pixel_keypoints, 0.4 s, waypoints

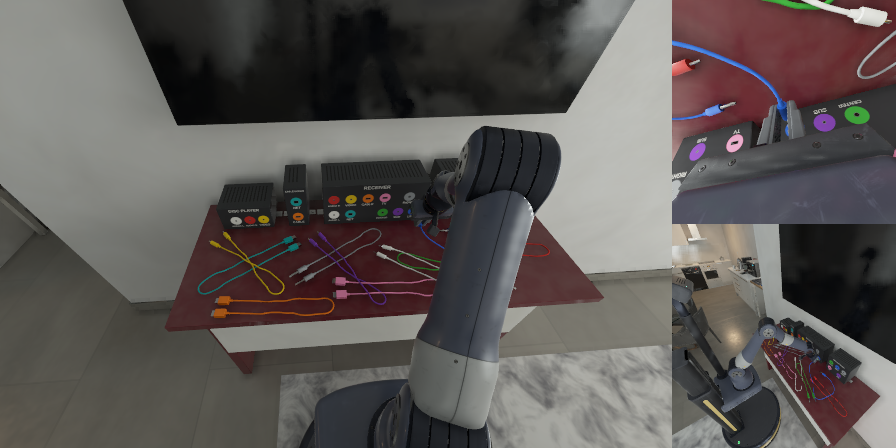R 271 -6 873, -3 38 93, -100 6 -5, 12. Base. Head -6 46. Camera 676, 0 -70 -72

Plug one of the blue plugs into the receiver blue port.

R594469510583492509578493509 B500500500
